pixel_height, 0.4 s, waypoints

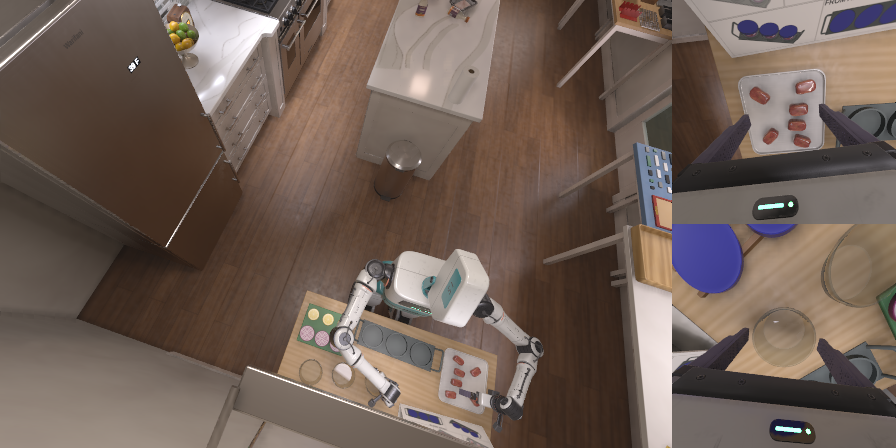R 327 1562 -197, 0 100 0, -43 0 90, 128. L 778 1491 -244, 0 100 0, -97 0 26, 128. Base. Camera 1704, 7 92 38, 100 -8 0

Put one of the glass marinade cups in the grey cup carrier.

R376382124500500500500 L475395213
